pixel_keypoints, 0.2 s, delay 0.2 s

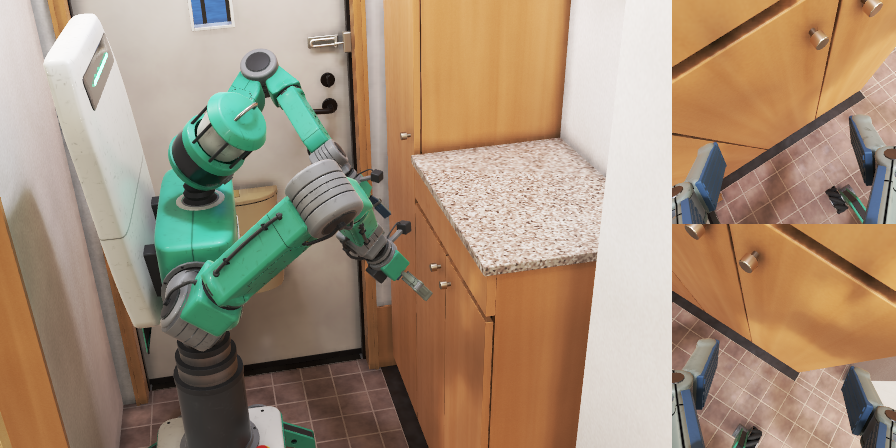R 168 134 1775, 56 53 64, 53 37 -77, 90. L 119 -1 2034, 63 74 24, -21 47 -86, 90. Base. Camera 1805, -6 -88 -47

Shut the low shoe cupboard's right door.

done
